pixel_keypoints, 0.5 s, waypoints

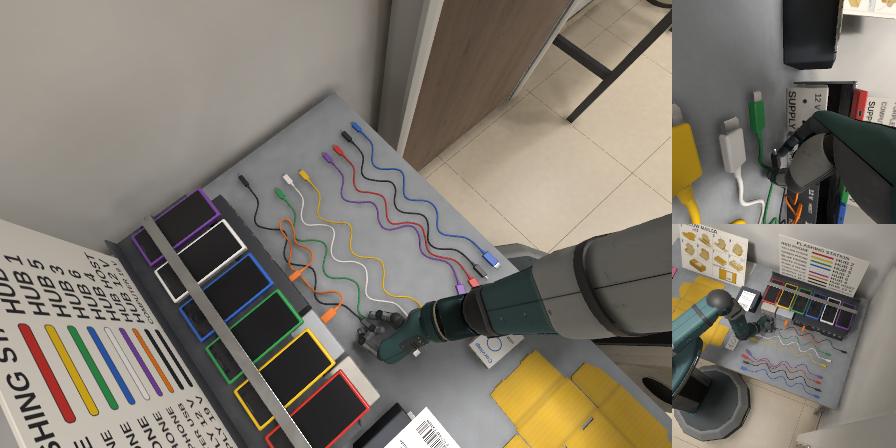R 63 194 677, -52 -15 84, -58 78 -22, 10, tips 14 29 124, 15 65 125, 6 44 74. Base. Camera 719, -5 -31 -95

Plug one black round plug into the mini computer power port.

R575691500535642498529655502t501509500i501491500m500500500 B500500500
